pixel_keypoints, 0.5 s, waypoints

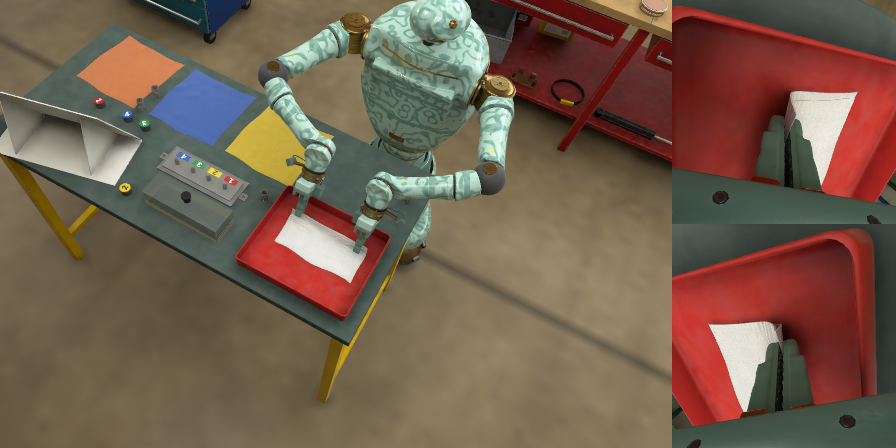R -112 -36 1643, -32 82 47, 36 -36 86, 2. L 65 72 1599, -31 82 48, -36 36 -86, 3. Base. Camera 2271, 9 -51 -85

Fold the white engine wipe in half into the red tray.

R474429500460484496465477505 L534485500519539496523531504 B500500500
